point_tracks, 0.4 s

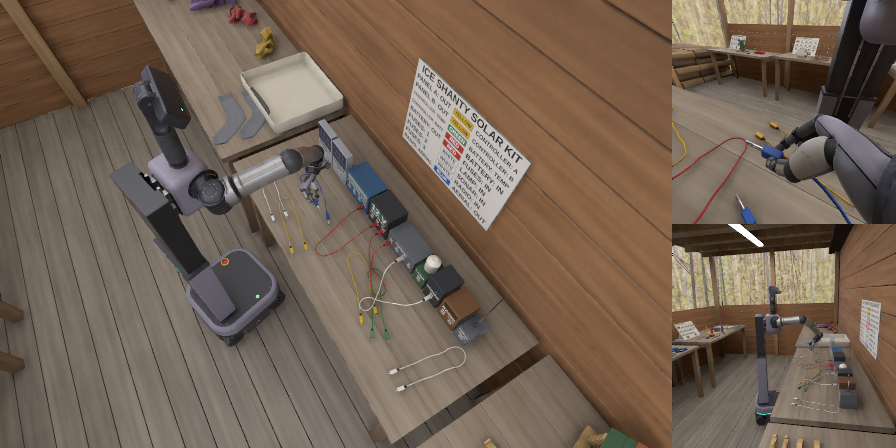R -92 -98 1701, 39 87 31, -83 47 -29, 3, tips 13 28 104, 13 49 105, 6 37 54, -8 34 49. Base. Camera 2340, 1 -52 -86
0: (301.7, 174.4, 1.663)
1: (315.6, 198.8, 1.704)
2: (311.1, 201.2, 1.697)
3: (0.013, 0.028, 0.104)
4: (0.013, 0.049, 0.105)
5: (0.006, 0.037, 0.054)
6: (-0.008, 0.034, 0.049)
base: (0.000, 0.000, 0.000)

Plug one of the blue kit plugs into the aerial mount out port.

0: (296.0, 156.5, 1.528)
1: (318.6, 176.8, 1.574)
2: (316.0, 180.3, 1.565)
3: (0.016, 0.053, 0.093)
4: (0.018, 0.025, 0.093)
5: (0.006, 0.038, 0.053)
6: (-0.008, 0.035, 0.048)
